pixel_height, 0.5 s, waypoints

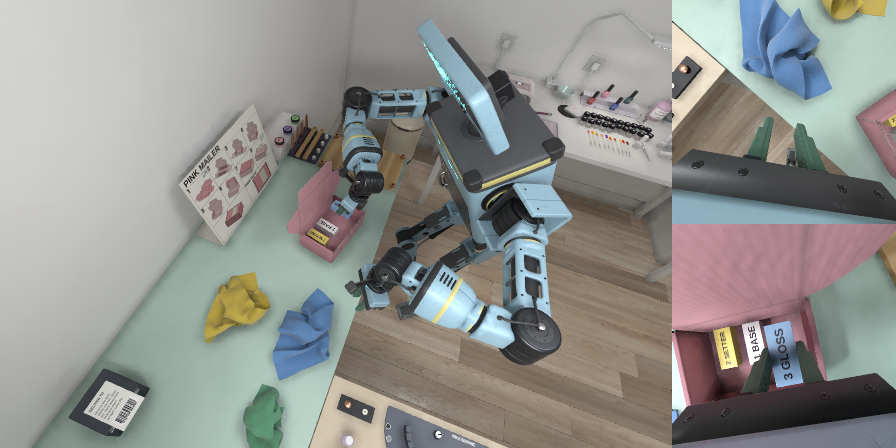R 97 946 718, -30 93 20, 56 0 83, 33. L 132 881 344, -27 96 -4, -16 0 99, 30. Base. Camera 1037, 6 82 56, 100 -8 0

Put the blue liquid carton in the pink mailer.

R335215024500500500495 L358300156500499499500 B500500500
